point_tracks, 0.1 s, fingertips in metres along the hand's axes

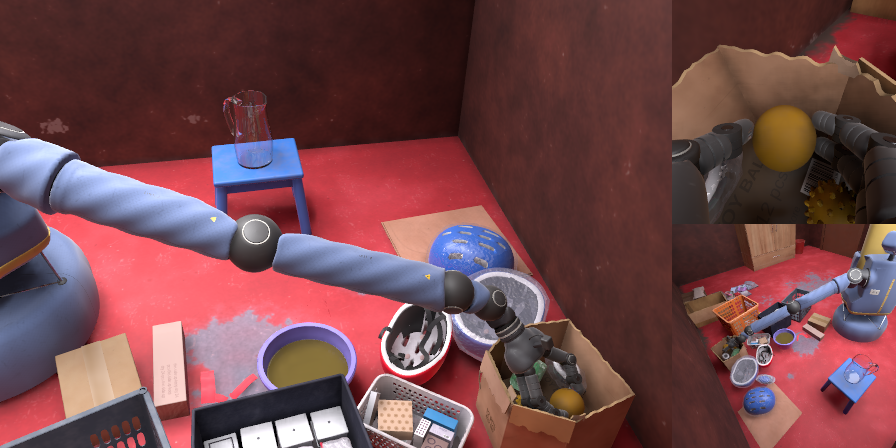R 492 376 1352, 62 78 -3, -71 55 -44, 61, tips 0 -43 177, 15 38 178, -15 44 178. Camera 1293, -1 -79 -62
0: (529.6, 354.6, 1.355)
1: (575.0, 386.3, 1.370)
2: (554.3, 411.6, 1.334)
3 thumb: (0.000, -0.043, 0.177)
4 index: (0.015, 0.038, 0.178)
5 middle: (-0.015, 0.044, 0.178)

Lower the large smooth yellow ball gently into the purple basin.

0: (529.5, 354.8, 1.356)
1: (573.1, 388.7, 1.367)
2: (556.1, 409.5, 1.338)
3 thumb: (0.000, -0.035, 0.175)
4 index: (0.015, 0.035, 0.177)
5 middle: (-0.015, 0.033, 0.177)
